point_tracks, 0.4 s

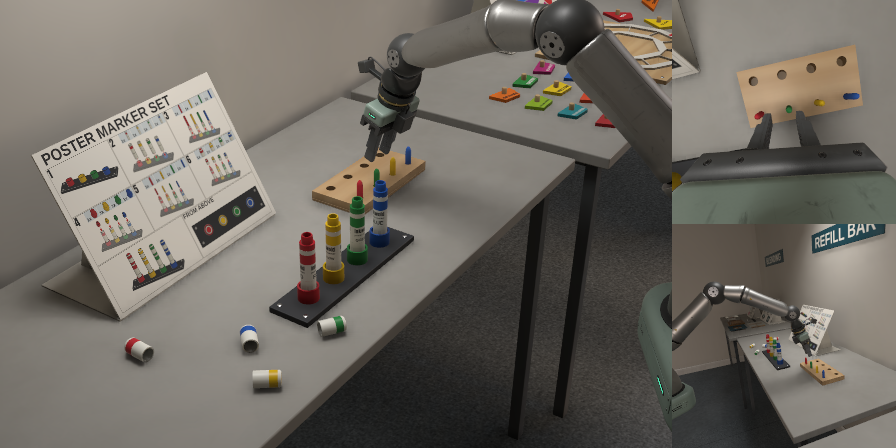R 82 -143 1872, -22 72 66, 68 -38 63, 34. Base. Camera 1712, -1 -86 -51
0: (392.7, 100.2, 1.793)
1: (368.0, 154.3, 1.855)
2: (385.9, 145.1, 1.889)
base: (0.000, 0.000, 0.000)

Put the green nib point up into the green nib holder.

0: (392.0, 107.4, 1.812)
1: (368.4, 161.0, 1.874)
2: (386.4, 151.9, 1.908)
